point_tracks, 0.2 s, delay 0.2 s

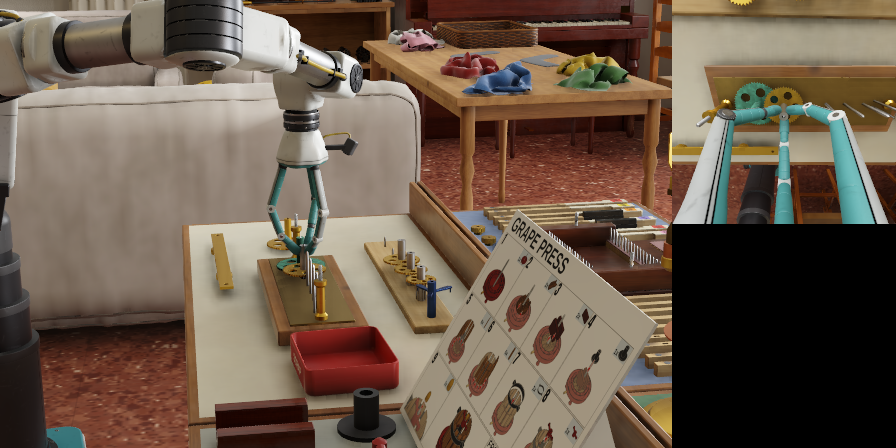R -53 40 1893, 2 97 25, -36 24 -90, 9, tips 0 -11 199, 9 5 199, -10 7 199. Camera 616, -2 -97 -26
0: (301.8, 177.1, 1.863)
1: (306.8, 244.3, 1.906)
2: (300.1, 248.8, 1.880)
3: (0.000, -0.011, 0.199)
4: (0.009, 0.005, 0.199)
5: (-0.010, 0.007, 0.199)

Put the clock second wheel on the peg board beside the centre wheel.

0: (301.6, 173.8, 1.861)
1: (305.6, 241.8, 1.900)
2: (301.0, 244.8, 1.882)
3: (0.000, -0.004, 0.197)
4: (0.000, -0.001, 0.196)
5: (-0.002, 0.002, 0.196)
